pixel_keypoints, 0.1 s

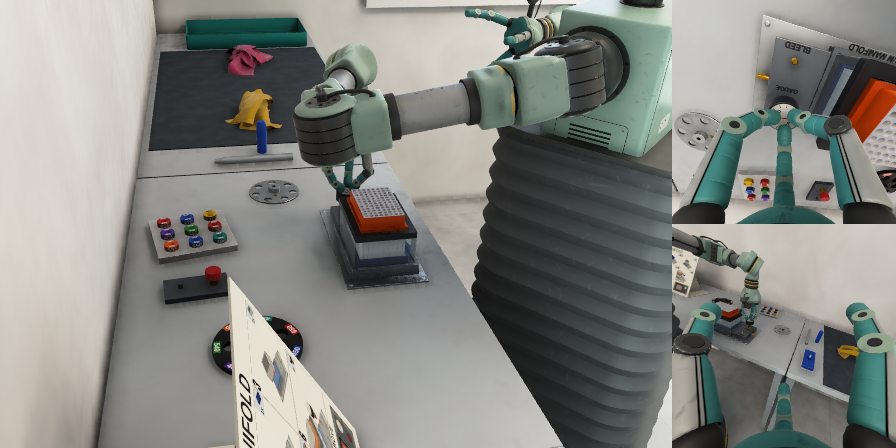R 341 -413 1517, -88 28 -38, -44 -17 88, 142, tips 0 -82 147, 71 41 147, -71 41 147. L 24 -80 1331, -2 86 50, 82 30 -49, 10, tips 0 13 146, 11 -7 146, -12 -6 146. Base. Camera 683, 2 -87 -50

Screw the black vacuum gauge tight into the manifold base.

R687217500671226500626233500 L512362504512448503508442504t500494497i493505496m509504496 B500500500
